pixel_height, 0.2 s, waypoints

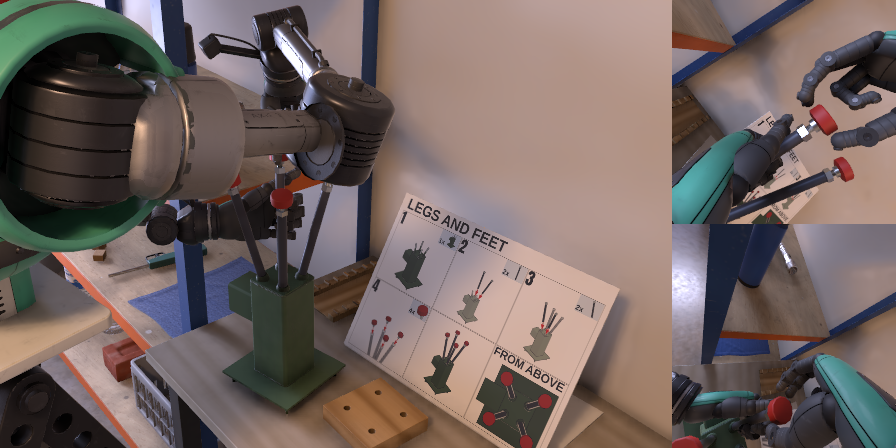R -85 500 1148, 1 98 -20, 2 20 98, 39, tips 15 20 124, 23 74 125, 6 74 125, -10 40 66, -21 39 59. L -44 580 1095, 88 -14 -46, -48 -19 -86, 0, tips 65 -97 78, 22 -52 79, 5 -48 74, -12 -47 72, -30 -53 79. Base. Camera 897, 1 48 88, 100 -1 0

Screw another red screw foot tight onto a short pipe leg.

R278151396500500500501t500501500i500500500m500500500r500500500l500500500 L303212316501501501500t500502502i500501496m500500496r500501498l500500500 B500500500
